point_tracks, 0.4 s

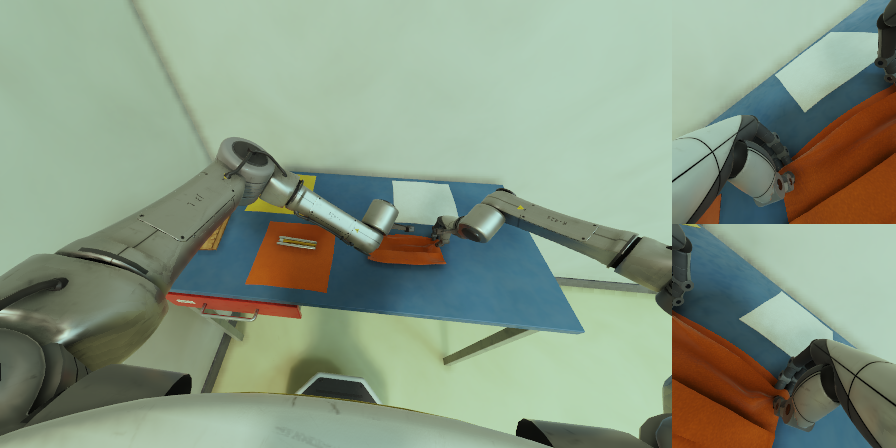R 357 64 787, -1 69 72, 10 -72 69, 9, tips 17 42 131, 24 64 134, 6 70 134, -11 67 132. L 141 48 801, 0 70 71, -9 71 -70, 7, tips 18 -43 131, 24 -65 133, 7 -68 134, -11 -67 131. Base. Head 6 50. Camera 796, 0 -64 -77
0: (449.3, 216.8, 0.701)
1: (437.4, 244.3, 0.777)
2: (435.6, 237.9, 0.798)
3: (0.017, 0.042, 0.131)
4: (0.024, 0.064, 0.134)
5: (0.006, 0.070, 0.134)
6: (-0.011, 0.067, 0.132)
10: (379.3, 211.7, 0.715)
11: (374.7, 239.2, 0.791)
12: (374.4, 233.5, 0.811)
13: (0.018, -0.043, 0.131)
14: (0.024, -0.065, 0.133)
15: (0.007, -0.068, 0.134)
16: (-0.011, -0.067, 0.131)
base: (0.000, 0.000, 0.000)
head: (0.106, 0.874)

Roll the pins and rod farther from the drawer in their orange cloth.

0: (449.5, 217.1, 0.700)
1: (437.4, 244.0, 0.779)
2: (436.2, 239.6, 0.793)
3: (0.016, 0.045, 0.130)
4: (0.024, 0.060, 0.134)
5: (0.006, 0.067, 0.134)
6: (-0.011, 0.065, 0.132)
10: (379.3, 212.0, 0.714)
11: (374.7, 239.4, 0.790)
12: (374.5, 234.8, 0.806)
13: (0.017, -0.046, 0.131)
14: (0.024, -0.063, 0.133)
15: (0.007, -0.066, 0.134)
16: (-0.011, -0.064, 0.131)
head: (0.107, 0.874)
